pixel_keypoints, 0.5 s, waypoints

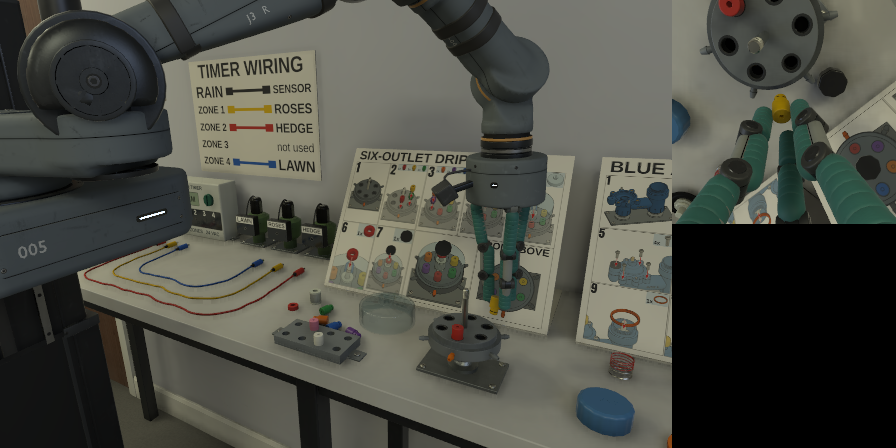R 236 100 649, 7 96 27, -83 -10 56, 19. Base. Camera 388, -4 -96 -28

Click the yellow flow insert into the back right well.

R643481465667607459647598472
